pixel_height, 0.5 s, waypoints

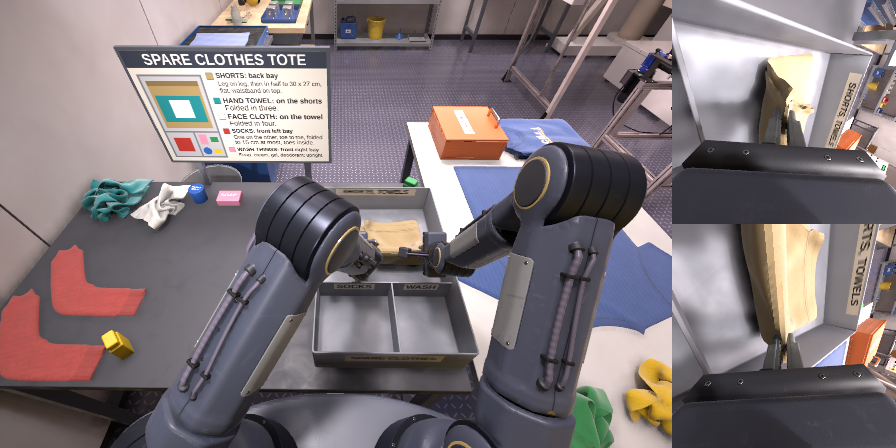R 247 685 497, 0 76 65, 0 -65 76, 7. L 53 683 498, 0 75 66, 0 -66 75, 8. Base. Head 0 49. Camera 784, 0 75 66, 100 0 0

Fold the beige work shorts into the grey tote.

R421262070478500500498 L354261071477500500498 B500500500 E500499
